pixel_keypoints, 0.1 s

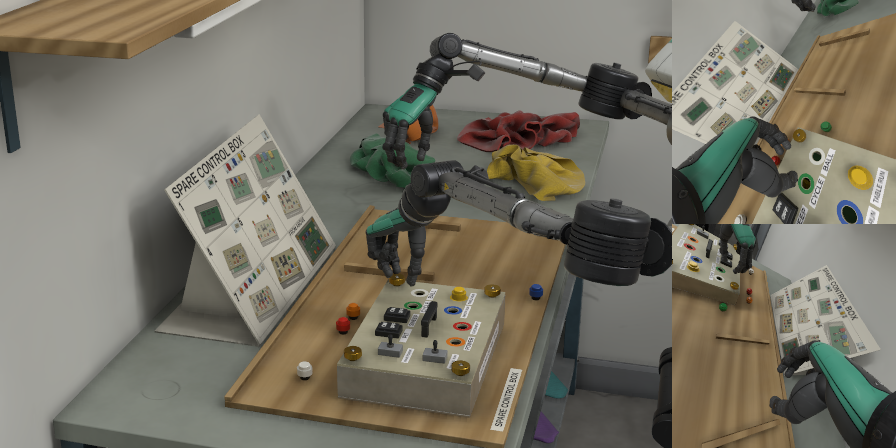R 144 -128 2154, 2 92 39, -77 26 -58, 37, tips 15 21 124, 23 72 125, 6 73 125, -10 40 66, -21 39 60. L 107 79 1823, 3 92 38, 60 29 -75, 33, tips 14 -23 125, 24 -71 125, 6 -71 126, -10 -41 66, -22 -39 60. Base. Camera 898, -2 -92 -38

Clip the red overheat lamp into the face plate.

R573310500585395501561406499t500500500i500500500m500501500r500500500l500500499 L531479502543590501522572504t500500500i500500500m500500500r500500500l501500500 B500500500
